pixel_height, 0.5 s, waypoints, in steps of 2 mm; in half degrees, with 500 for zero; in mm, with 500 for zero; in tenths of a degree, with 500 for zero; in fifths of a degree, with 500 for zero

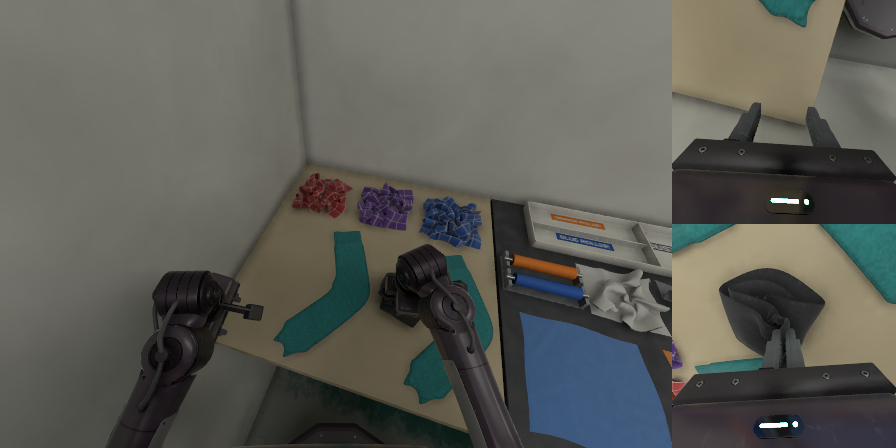R 152 615 303, 2 98 20, -12 21 -97, 5. L -229 574 248, -6 96 27, -27 24 -93, 58. Base. Head 0 49. Camera 1465, 0 75 66, 100 0 0

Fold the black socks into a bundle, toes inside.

R399302424500498499498 L227313446 B500500500
